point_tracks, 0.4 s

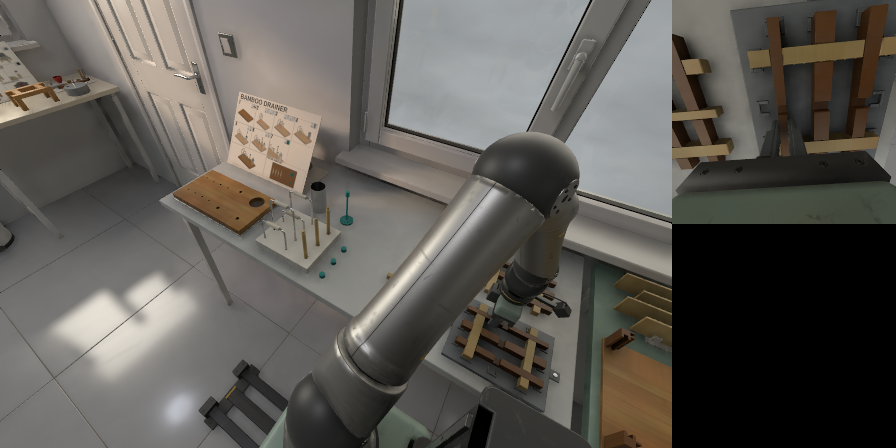R 406 245 752, 1 71 70, -55 58 -59, 11. Base. Camera 729, 0 -71 -70
0: (513.2, 292.9, 0.668)
1: (495.0, 314.0, 0.761)
2: (492.2, 323.4, 0.743)
base: (0.000, 0.000, 0.000)

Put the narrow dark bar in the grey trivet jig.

0: (512.8, 293.4, 0.670)
1: (495.3, 312.6, 0.766)
2: (491.3, 325.7, 0.741)
